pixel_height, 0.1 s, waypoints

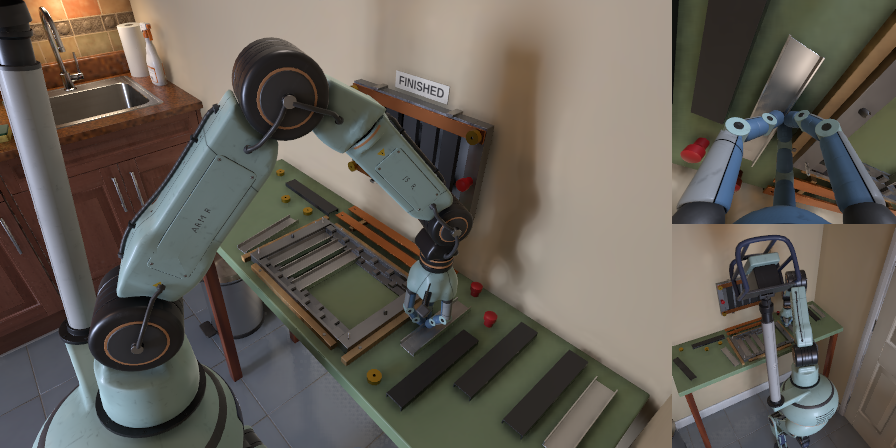R 171 659 570, 0 100 0, -63 0 78, 0, tips 0 -9 147, 6 4 146, -6 5 146. Base. Camera 677, -1 59 80, 100 2 0

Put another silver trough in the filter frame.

R426312033500501500501t500511494i489492493m513491492 B500500500
